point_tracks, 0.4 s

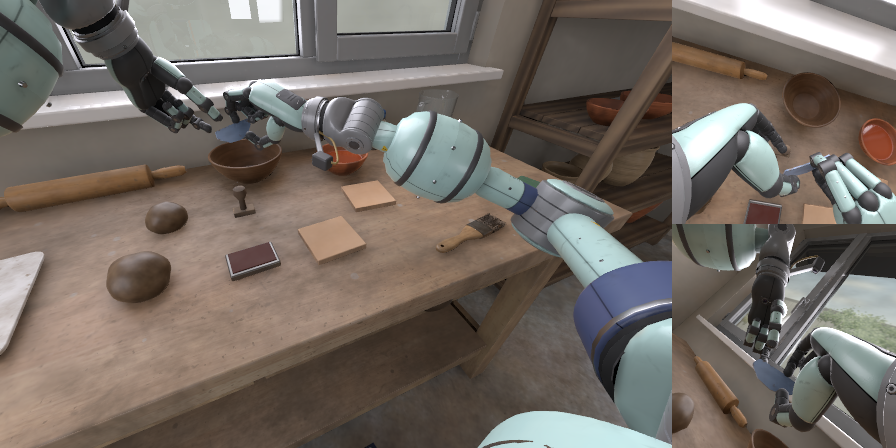R -169 -167 493, -74 23 63, -57 -72 -39, 10, tips 18 29 107, 18 63 109, 6 44 67, -10 42 60. L -208 -168 454, 70 47 54, 64 -9 -76, 21, tips 15 -22 124, 15 -72 125, 6 -43 74, -10 -40 66. Camera 363, 1 -79 -62
0: (281.0, 92.1, 0.417)
1: (245.0, 135.2, 0.499)
2: (233.1, 120.6, 0.487)
3: (0.018, 0.029, 0.107)
4: (0.018, 0.063, 0.109)
5: (0.006, 0.044, 0.067)
6: (-0.010, 0.042, 0.060)
10: (125.6, 61.7, 0.389)
11: (211.0, 114.3, 0.438)
12: (203.5, 123.8, 0.469)
13: (0.015, -0.022, 0.124)
14: (0.015, -0.072, 0.125)
15: (0.006, -0.043, 0.074)
16: (-0.010, -0.040, 0.066)

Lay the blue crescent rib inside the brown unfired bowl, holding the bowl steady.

0: (281.1, 92.1, 0.417)
1: (244.3, 134.2, 0.498)
2: (234.0, 121.6, 0.488)
3: (0.017, 0.030, 0.105)
4: (0.019, 0.058, 0.106)
6: (-0.010, 0.042, 0.061)
10: (146.4, 75.8, 0.403)
11: (226.0, 126.5, 0.455)
12: (219.6, 133.0, 0.479)
13: (0.015, -0.028, 0.124)
14: (0.015, -0.064, 0.125)
15: (0.006, -0.043, 0.075)
16: (-0.010, -0.041, 0.066)
